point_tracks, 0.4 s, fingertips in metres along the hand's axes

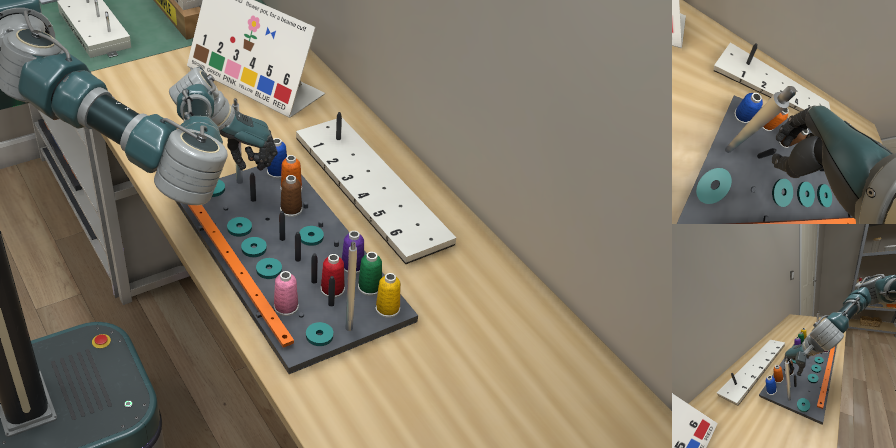R -173 -125 1969, -3 74 67, 97 -14 20, 20, tips 15 29 125, 24 64 125, 6 65 126, -10 40 66, -21 39 59. Base. Camera 2140, 2 -75 -67
0: (248.2, 113.1, 1.889)
1: (240.2, 162.7, 1.965)
2: (259.7, 160.3, 1.973)
3 thumb: (0.015, 0.029, 0.125)
4 index: (0.024, 0.064, 0.125)
5 middle: (0.006, 0.065, 0.126)
6 ring: (-0.010, 0.040, 0.066)
7 little: (-0.021, 0.039, 0.059)
base: (0.000, 0.000, 0.000)

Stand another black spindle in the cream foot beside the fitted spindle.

0: (249.6, 130.7, 1.916)
1: (241.6, 179.0, 1.992)
2: (260.9, 176.5, 2.000)
3 thumb: (0.016, 0.029, 0.124)
6 ring: (-0.010, 0.040, 0.065)
7 little: (-0.021, 0.040, 0.059)
